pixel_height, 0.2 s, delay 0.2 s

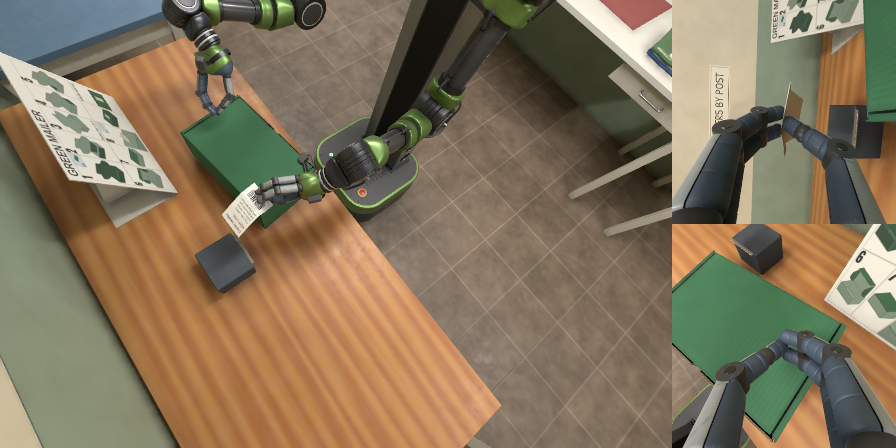R -237 736 566, -5 74 -67, -100 1 8, 0, tips 0 -4 145, 12 5 146, -12 4 146. L -89 694 298, -96 9 -26, 8 100 2, 0, tips 0 6 143, 12 -7 145, -12 -7 145. Base. Camera 934, 11 94 32, 99 -12 0

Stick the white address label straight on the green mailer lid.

R215108198t500501500i500499500m500498500 L262174238507497498500t500493497i500507497m500507497 B500500500
